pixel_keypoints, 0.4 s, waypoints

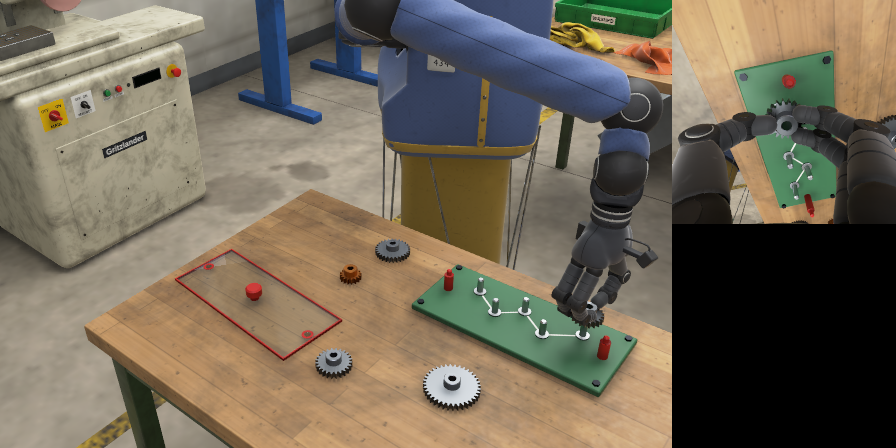R 431 149 1206, -1 87 48, -82 27 -51, 17, tips 0 -20 157, 15 19 160, -15 20 160. Base. Camera 1754, -4 -84 -54

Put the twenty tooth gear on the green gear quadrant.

R763542513753627509745633515t500514493i500487493m500486493 B500500500
